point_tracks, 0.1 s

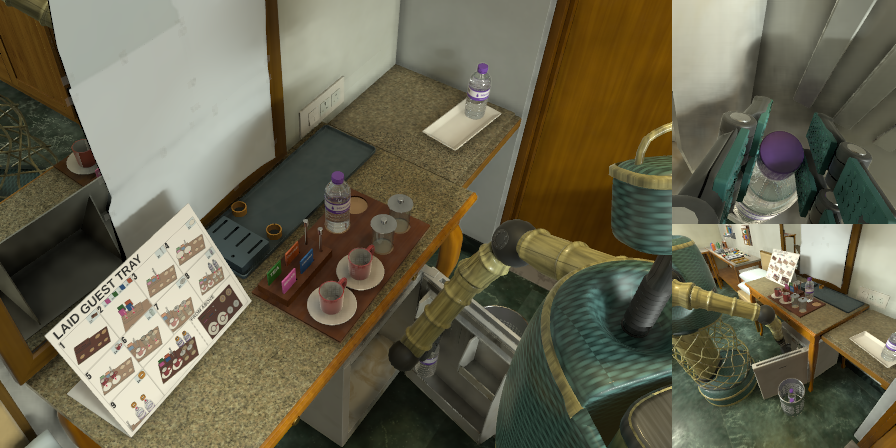R 290 345 2188, 44 -9 89, 83 41 -37, 30. Base. Camera 2178, 0 -68 -74
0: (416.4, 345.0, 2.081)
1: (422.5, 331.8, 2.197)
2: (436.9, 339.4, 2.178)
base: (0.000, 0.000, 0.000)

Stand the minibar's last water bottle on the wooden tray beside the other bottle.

0: (412.0, 352.9, 2.047)
1: (422.9, 341.2, 2.158)
2: (428.9, 344.5, 2.150)
